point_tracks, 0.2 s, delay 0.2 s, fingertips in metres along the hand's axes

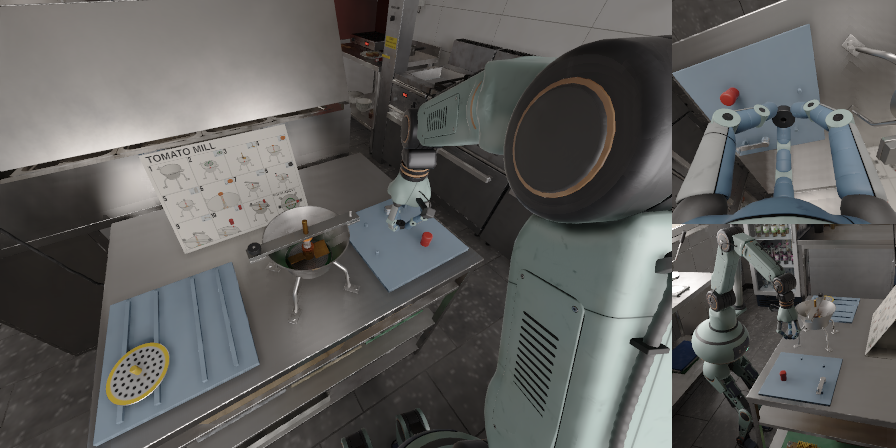R 167 -2 658, 0 70 71, -95 -21 22, 20, tips 0 -17 146, 15 9 146, -18 10 146. Base. Camera 632, 0 -70 -71
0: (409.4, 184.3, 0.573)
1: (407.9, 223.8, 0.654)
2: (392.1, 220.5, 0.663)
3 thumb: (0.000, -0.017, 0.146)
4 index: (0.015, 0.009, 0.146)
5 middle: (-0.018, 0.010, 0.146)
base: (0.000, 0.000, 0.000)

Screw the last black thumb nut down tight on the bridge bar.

0: (395.2, 166.3, 0.538)
1: (391.6, 207.5, 0.626)
2: (382.3, 210.0, 0.620)
3 thumb: (0.000, -0.002, 0.139)
4 index: (-0.003, -0.001, 0.135)
5 middle: (0.002, -0.002, 0.134)
